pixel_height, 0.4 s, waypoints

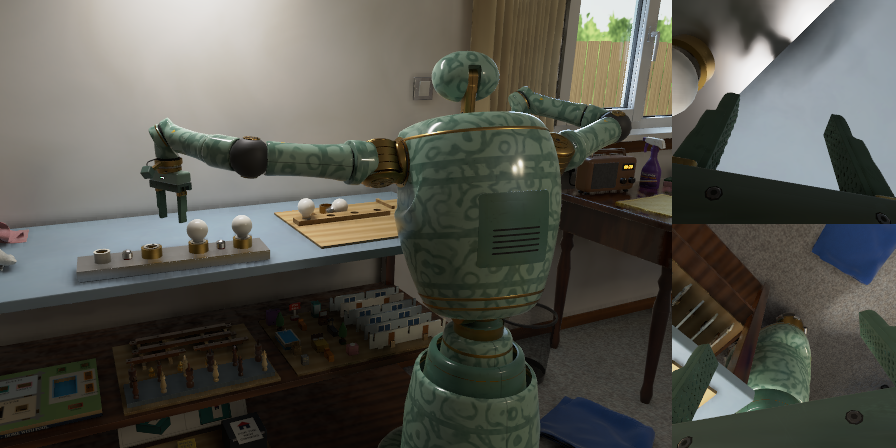R 597 351 1904, -1 100 0, 100 1 -6, 110. L -425 415 1480, 0 100 1, -82 0 58, 66. Base. Camera 522, 0 28 96, 100 -1 0

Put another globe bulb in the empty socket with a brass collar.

R515164171500500500501 L208202110500447498506 B500500500
